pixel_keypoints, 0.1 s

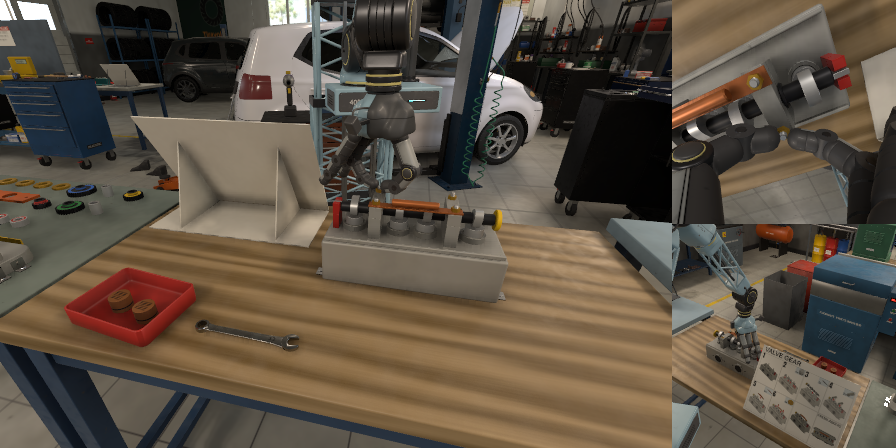R 84 -67 630, 3 88 47, -76 -29 58, 7, tips 0 -16 157, 30 115 165, 0 14 159, -30 113 166. Base. Camera 394, 0 -88 -47

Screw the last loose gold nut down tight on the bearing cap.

R545353500545450500538445499t500502499i500504497m500497499r500501500 B500500500
